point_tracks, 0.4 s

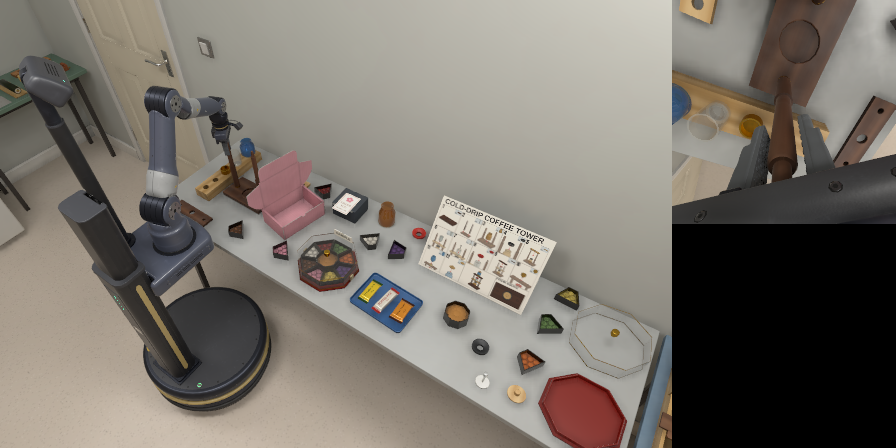R -474 -324 2009, 5 68 73, 3 73 -68, 29. Base. Camera 1476, -4 -68 -73
0: (220.5, 126.1, 1.922)
1: (227.5, 145.5, 2.026)
2: (226.0, 152.5, 1.993)
base: (0.000, 0.000, 0.000)

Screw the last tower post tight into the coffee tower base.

0: (220.6, 126.1, 1.921)
1: (222.7, 147.3, 2.019)
2: (231.0, 150.7, 1.999)
